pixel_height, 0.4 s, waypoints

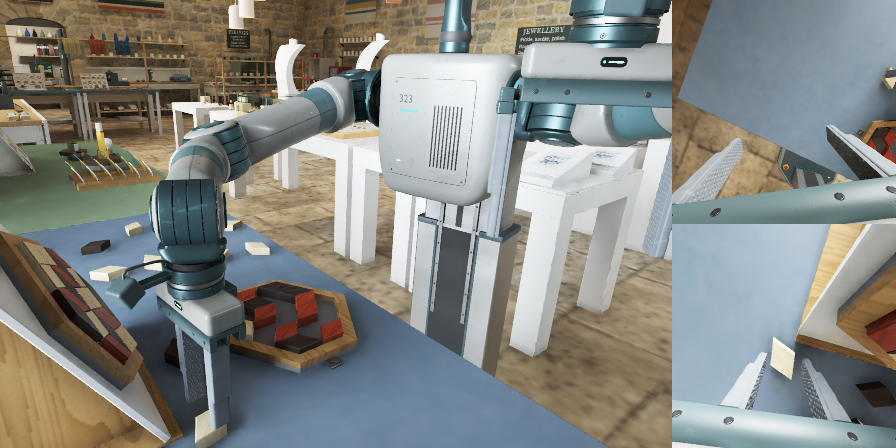R -157 411 467, 0 100 0, -70 0 71, 53. L 227 143 400, 0 100 0, -95 0 31, 128. Base. Camera 458, 1 33 94, 100 -2 0

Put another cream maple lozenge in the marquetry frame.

R210414028500498500500 L570230315500500500500 B500500500
